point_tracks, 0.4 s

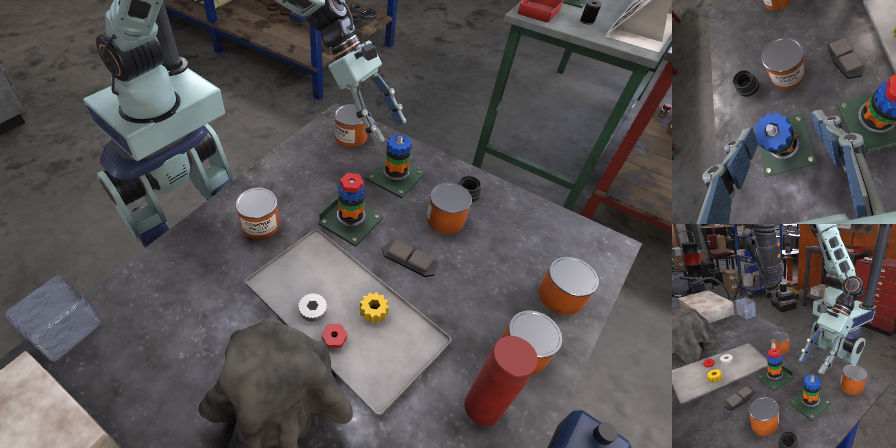R 118 -226 1097, 50 81 32, -64 59 -49, 72. Base. Camera 851, -1 -65 -76
0: (361.4, 77.4, 1.059)
1: (398.0, 115.0, 1.120)
2: (374.4, 134.6, 1.074)
base: (0.000, 0.000, 0.000)

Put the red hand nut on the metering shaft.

0: (357.0, 94.2, 0.992)
1: (394.7, 137.8, 1.044)
2: (363.3, 156.2, 1.006)
